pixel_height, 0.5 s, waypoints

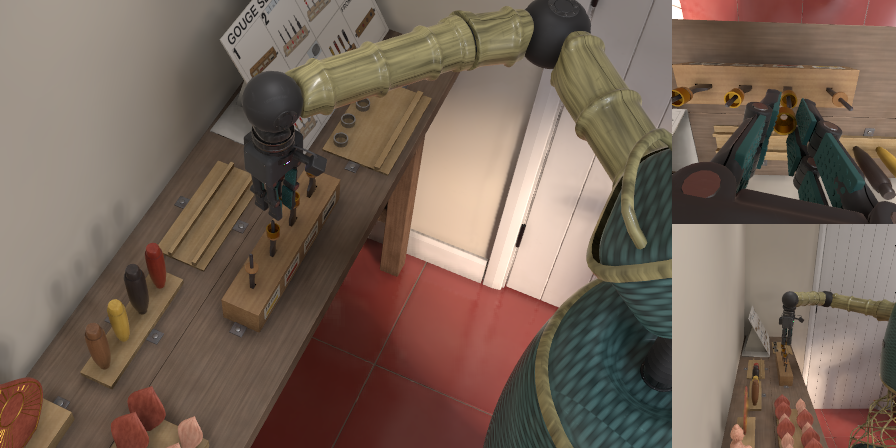R -57 1290 970, 0 100 0, -65 0 -76, 18. Base. Camera 1497, 3 81 58, 100 -3 0

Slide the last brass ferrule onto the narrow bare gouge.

R250239191500500500482 B500500500
